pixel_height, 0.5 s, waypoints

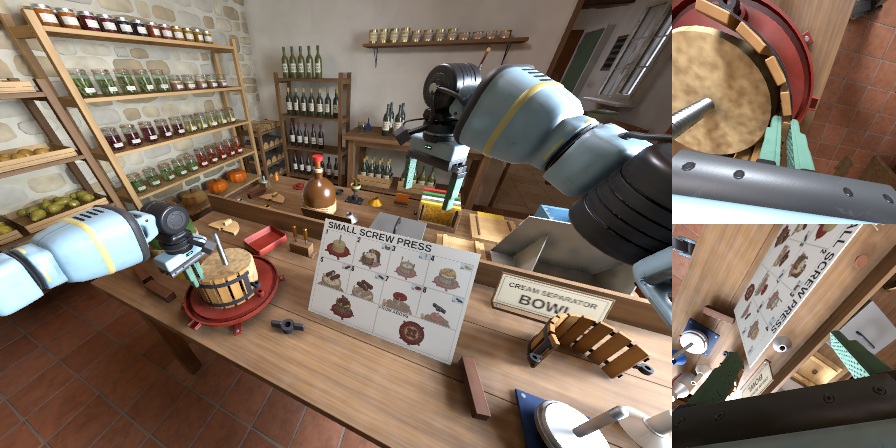R 207 232 465, 2 100 0, -45 0 89, 110. L -386 481 426, 0 100 0, -40 0 -92, 9. Base. Camera 637, 0 57 83, 100 0 0

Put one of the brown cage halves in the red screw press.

R425192405 L198279155500498500492 B500500500
